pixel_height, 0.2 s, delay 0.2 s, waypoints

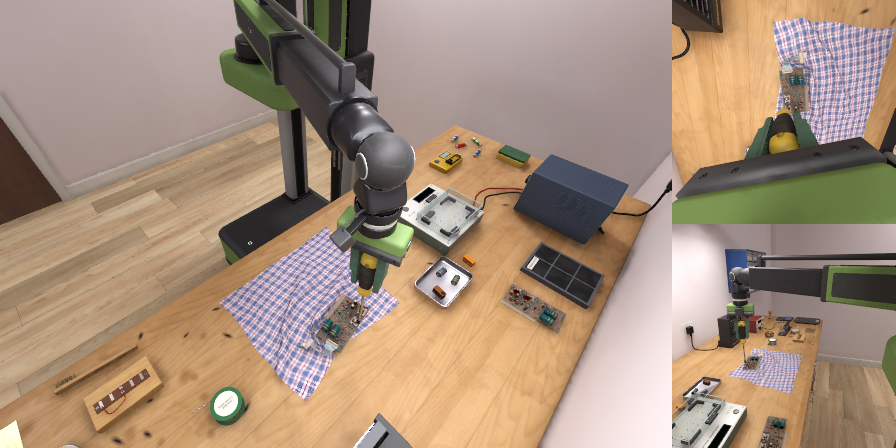R 69 488 351, 0 100 0, -88 0 48, 32. Camera 646, 2 70 71, 100 -3 0

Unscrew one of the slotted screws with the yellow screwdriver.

R365279158500426500468
